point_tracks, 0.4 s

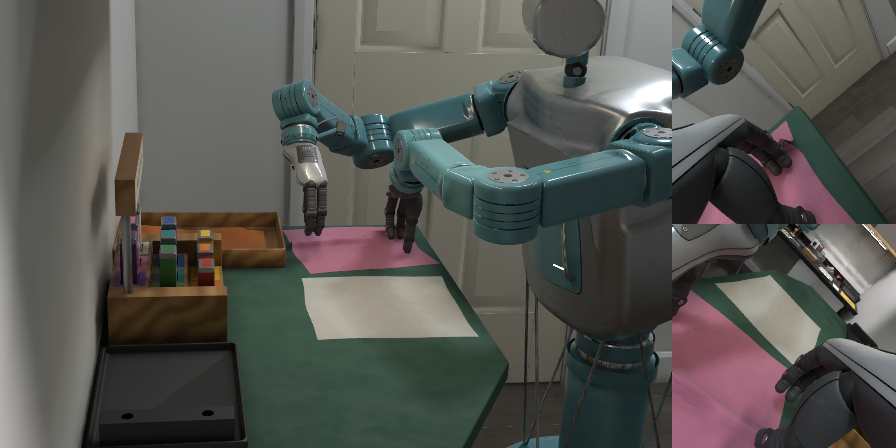R -43 -2 1754, -4 95 30, 20 30 -93, 42, tips 15 18 124, 21 76 125, 4 76 125. L 119 26 1803, -4 94 33, 21 33 -92, 51, tips 15 -13 125, 21 -78 125, 4 -79 125. Base. Camera 1416, 4 -95 -32
0: (312.6, 155.2, 1.718)
1: (307.5, 216.5, 1.783)
2: (313.9, 227.2, 1.725)
3: (0.015, 0.018, 0.124)
4: (0.021, 0.076, 0.125)
5: (0.004, 0.076, 0.125)
10: (405.7, 173.5, 1.763)
11: (406.7, 244.3, 1.770)
12: (396.1, 230.7, 1.835)
13: (0.015, -0.013, 0.125)
14: (0.021, -0.078, 0.125)
15: (0.004, -0.079, 0.125)
base: (0.000, 0.000, 0.000)

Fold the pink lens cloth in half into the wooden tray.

0: (312.4, 155.3, 1.718)
1: (307.4, 216.6, 1.783)
2: (313.8, 227.4, 1.725)
10: (405.6, 174.6, 1.765)
11: (407.8, 246.7, 1.765)
12: (395.1, 230.5, 1.843)
13: (0.015, -0.007, 0.124)
14: (0.021, -0.086, 0.125)
15: (0.004, -0.085, 0.125)
